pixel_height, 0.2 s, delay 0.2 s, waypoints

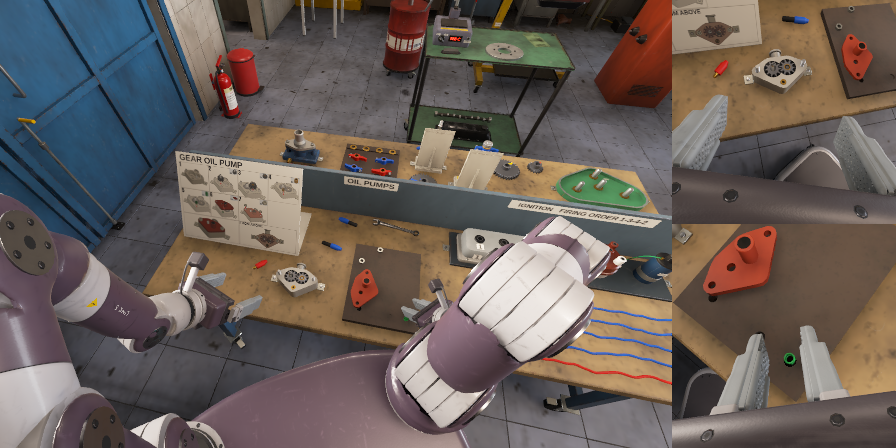R 206 806 330, -35 76 55, 83 -2 56, 30. L -215 623 294, 35 73 58, 85 1 -52, 94. Base. Camera 907, 0 79 61, 100 0 0

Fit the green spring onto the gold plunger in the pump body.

R410309086500500500500 L236290284 B500500500
